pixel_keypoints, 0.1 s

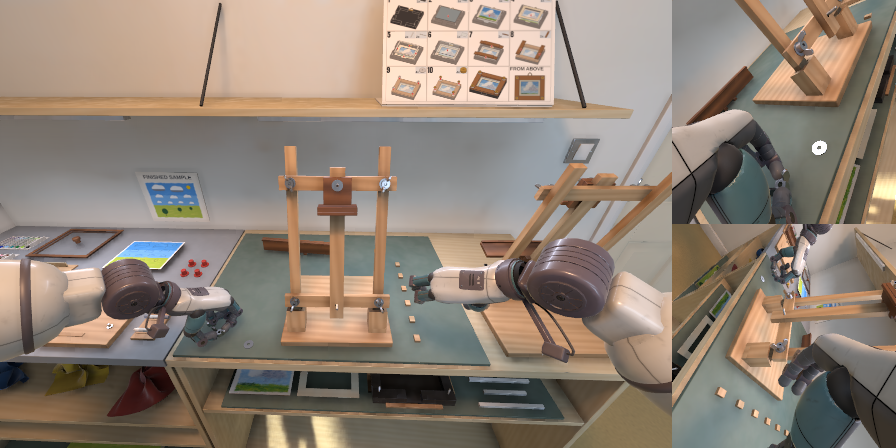R 238 164 589, 15 41 90, -96 -17 24, 78, tips 21 9 153, 34 107 155, 9 107 154. L -286 270 664, -1 86 50, -64 38 -67, 2, tips 24 -41 133, 27 -72 135, 9 -55 81. Base. Head 0 30. Camera 1444, 0 -87 -50

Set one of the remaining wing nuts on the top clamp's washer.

R621593500t500500500i500500500m500500500 L373596462383651479388645471t501497499i501503499m500500500 B500500500
